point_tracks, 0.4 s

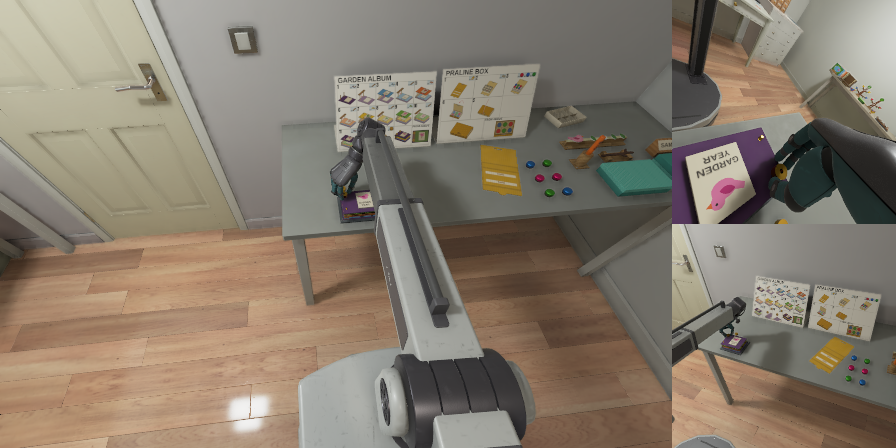R 31 -107 1055, 0 56 83, -79 51 -34, 20, tips 15 31 122, 24 66 123, 6 64 123, -8 31 78, -18 32 70. Base. Camera 864, 0 -57 -82
0: (344.6, 167.9, 0.956)
1: (348.2, 189.7, 1.062)
2: (339.3, 195.0, 1.048)
3: (0.015, 0.031, 0.122)
4: (0.024, 0.066, 0.123)
5: (0.006, 0.064, 0.123)
6: (-0.008, 0.031, 0.078)
7: (-0.018, 0.032, 0.070)
base: (0.000, 0.000, 0.000)

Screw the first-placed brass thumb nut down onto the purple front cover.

0: (344.6, 167.8, 0.956)
1: (346.9, 189.6, 1.062)
2: (340.6, 195.5, 1.047)
4: (0.024, 0.060, 0.122)
5: (0.006, 0.062, 0.123)
